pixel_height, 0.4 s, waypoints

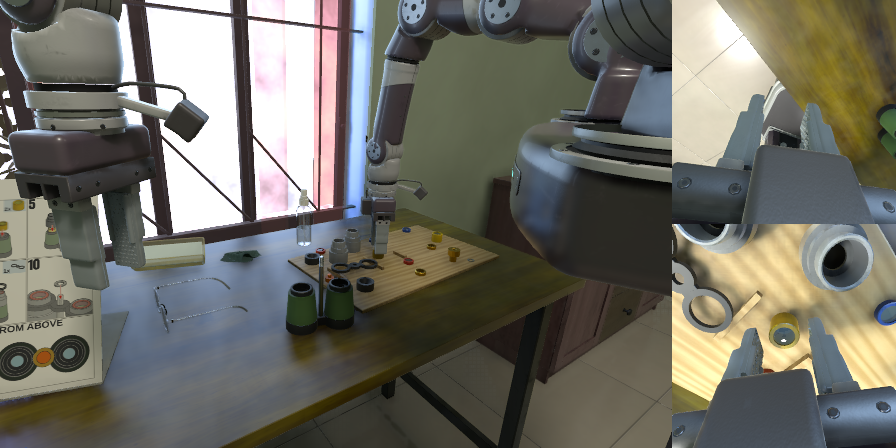R 111 342 843, 0 100 -1, -5 1 100, 44. L -205 157 323, 0 100 0, 23 0 97, 36. Base. Camera 382, 1 33 94, 100 -3 0

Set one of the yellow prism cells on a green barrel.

R378247033 L110262226500500500500
